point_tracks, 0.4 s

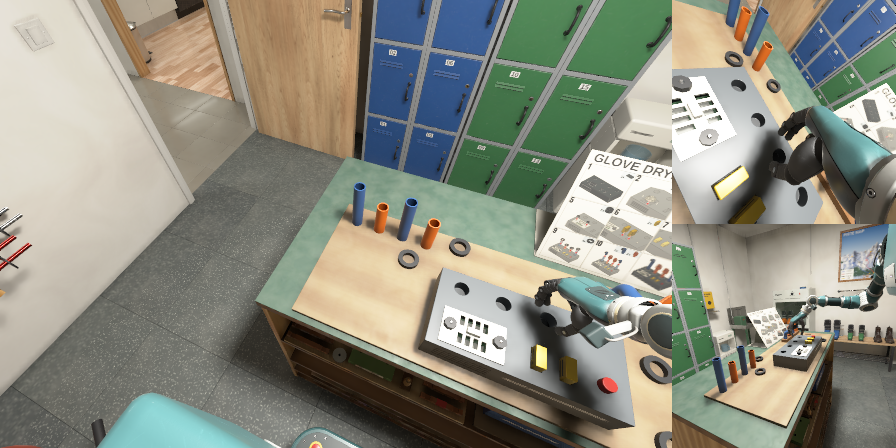R 431 181 607, 1 62 78, -12 -78 62, 43, tips 15 18 124, 24 76 126, 7 76 126, -10 40 65, -22 40 58. Base. Camera 732, 0 -62 -79
0: (590.2, 286.4, 0.513)
1: (560.6, 329.7, 0.587)
2: (542.9, 299.2, 0.626)
3: (0.015, 0.018, 0.124)
4: (0.024, 0.076, 0.126)
5: (0.007, 0.076, 0.126)
6: (-0.010, 0.040, 0.065)
7: (-0.022, 0.040, 0.058)
base: (0.000, 0.000, 0.000)

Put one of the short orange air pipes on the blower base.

0: (531.4, 242.4, 0.569)
1: (511.1, 286.9, 0.644)
2: (497.7, 261.3, 0.683)
3: (0.015, 0.017, 0.124)
5: (0.007, 0.075, 0.126)
6: (-0.010, 0.041, 0.066)
7: (-0.021, 0.039, 0.060)
